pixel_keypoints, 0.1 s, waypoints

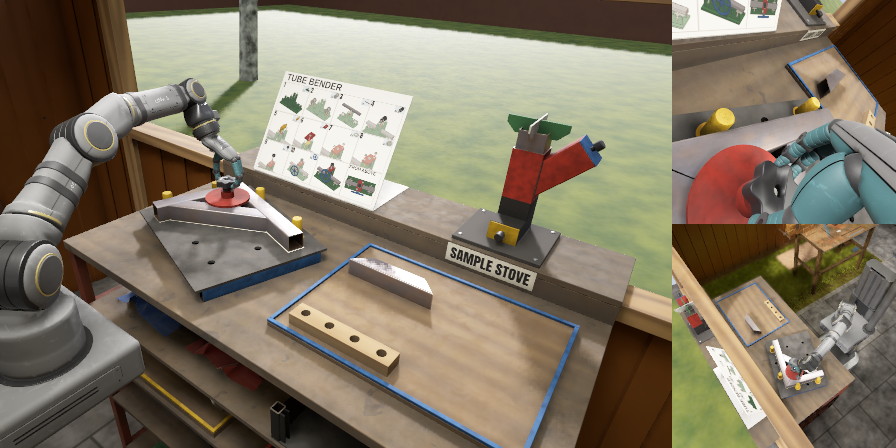R -270 -109 1162, -13 84 52, 86 35 -36, 42, tips 12 11 104, 18 66 105, 3 66 105. Base. Camera 604, 4 -87 -48

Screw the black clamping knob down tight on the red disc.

R391365500384428498398438502t502514498i500492499m500495499 B500499500
